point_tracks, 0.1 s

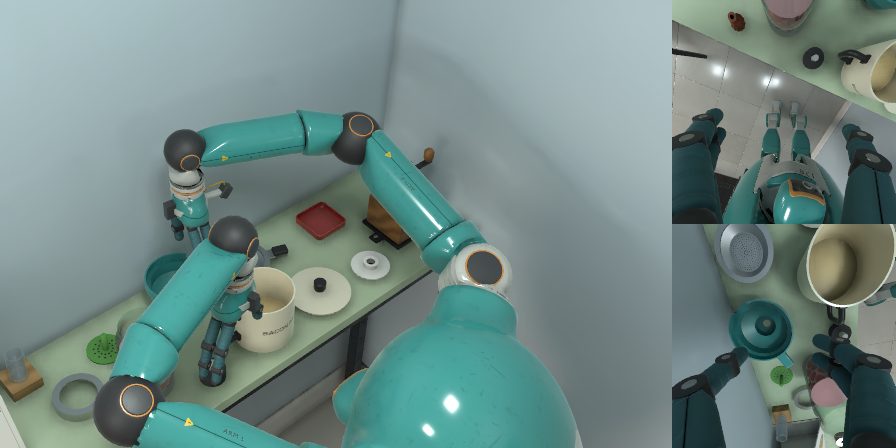R -265 47 1798, -6 72 69, 57 59 -57, 71, tips 0 -49 146, 12 39 147, -12 39 147. L -166 192 1597, -7 72 69, 45 -59 67, 126, tips 0 75 145, 12 -74 147, -12 -74 147. Base. Camera 1477, 7 -72 -69
0: (187.6, 200.2, 1.716)
1: (178.9, 233.7, 1.824)
2: (202.9, 263.7, 1.772)
3: (0.000, -0.049, 0.146)
4: (0.012, 0.039, 0.147)
5: (-0.012, 0.039, 0.147)
10: (233.0, 291.3, 1.515)
11: (255.8, 311.7, 1.646)
12: (209.4, 372.1, 1.549)
13: (0.000, 0.075, 0.145)
14: (0.012, -0.074, 0.147)
15: (-0.012, -0.074, 0.147)
base: (0.000, 0.000, 0.000)

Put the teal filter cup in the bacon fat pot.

0: (167.4, 219.5, 1.713)
1: (156.7, 257.2, 1.811)
2: (185.0, 276.4, 1.781)
3: (0.000, -0.040, 0.146)
4: (0.012, 0.027, 0.147)
5: (-0.012, 0.027, 0.147)
10: (232.9, 291.4, 1.515)
11: (255.8, 311.7, 1.646)
12: (209.4, 372.2, 1.548)
